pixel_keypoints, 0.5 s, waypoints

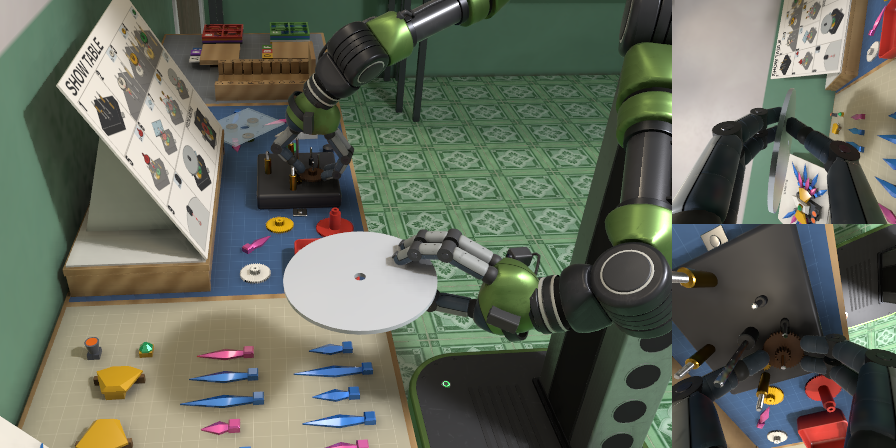R -40 -85 1181, -2 83 56, 98 11 -13, 30, tips 0 -23 128, 12 24 131, -12 24 131. L 80 39 751, -91 -36 20, -18 78 60, 0, tips 0 9 144, 12 -7 146, -12 -6 146. Base. Camera 625, 2 -83 -56

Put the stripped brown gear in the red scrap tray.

R477213411468320418487325414t500507497i500492497m500493498 L674613500568560500573540500t500475486i500527483m500523487 B500500500
